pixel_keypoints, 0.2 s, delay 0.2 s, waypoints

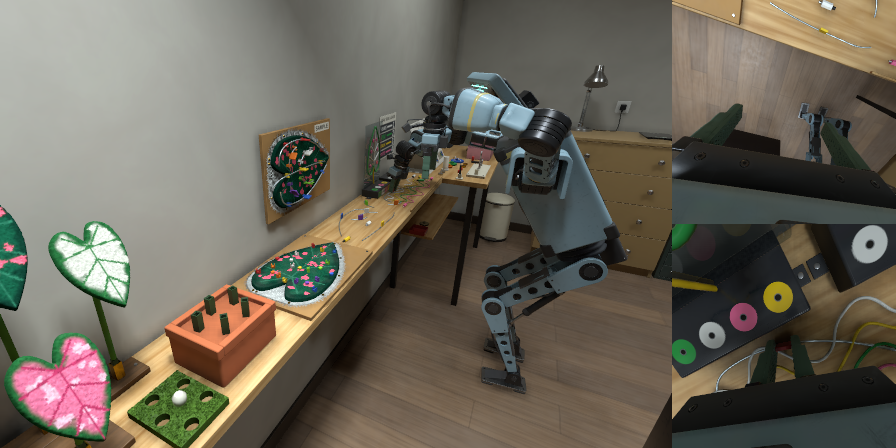R 279 -172 1752, -20 81 56, 69 -29 67, 21. L 302 -174 1158, 0 91 41, 41 -37 83, 110. Base. Camera 1390, 0 -91 -41

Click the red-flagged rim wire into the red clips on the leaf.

R567397483558431487561430479
